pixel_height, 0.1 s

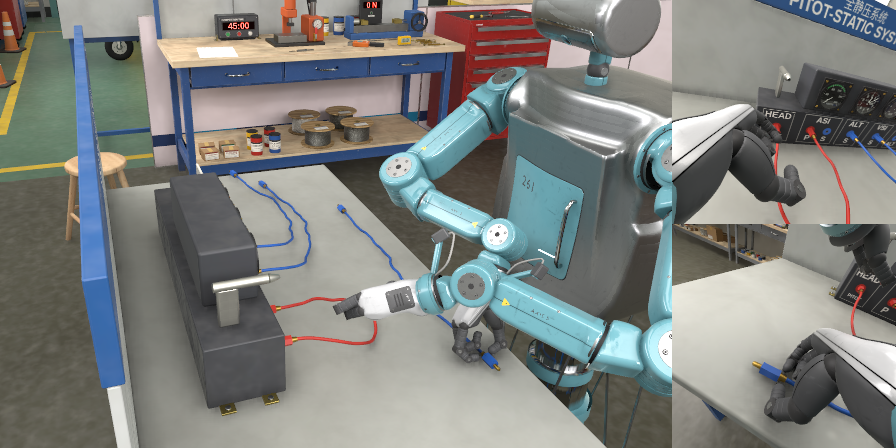R 279 712 904, 25 91 -32, -91 10 -41, 12, tips 17 26 106, 18 63 107, 6 43 74. L 45 594 903, -42 57 70, 86 0 52, 24, tips 17 -20 106, 16 -74 107, 6 -43 75. Base. Camera 710, 1 44 90, 100 -2 0

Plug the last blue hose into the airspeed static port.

R483359000500500500495t500504500i500496501m500500500 L355302116500500500501t499500500i500499499m500500500 B500500500
